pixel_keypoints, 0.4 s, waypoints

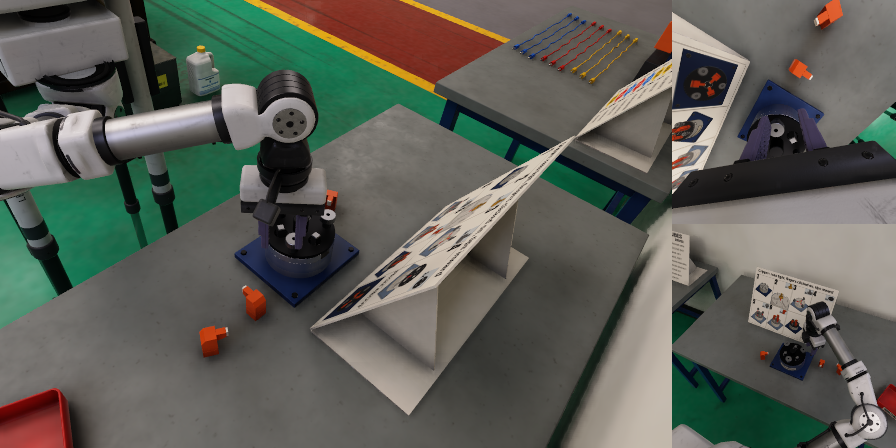R -81 22 665, -11 70 71, -99 -3 -12, 39. Base. Camera 1467, 12 -70 -71

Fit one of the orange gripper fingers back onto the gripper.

R423483481440557501407584466 B500500500
